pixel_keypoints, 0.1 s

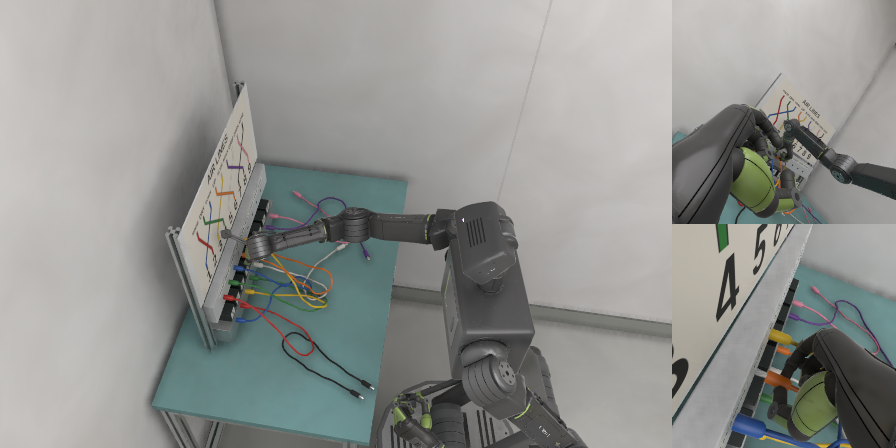R -267 106 1979, -33 61 72, 25 -68 69, 3, tips 19 32 107, 19 56 109, 7 45 62, -10 44 56, -22 42 51. L 184 424 1592, -8 -82 57, 87 22 43, 17, tips 17 -25 106, 17 -69 108, 6 -44 75, -10 -40 66, -21 -39 59. Base. Camera 1746, -2 -64 -77

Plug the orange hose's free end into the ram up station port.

R422515500412551502413546499t500510494i503485491m500501499r500500500l501500500 L579822500579751501565749499t500500500i500500500m500500500l500500499 B500500500
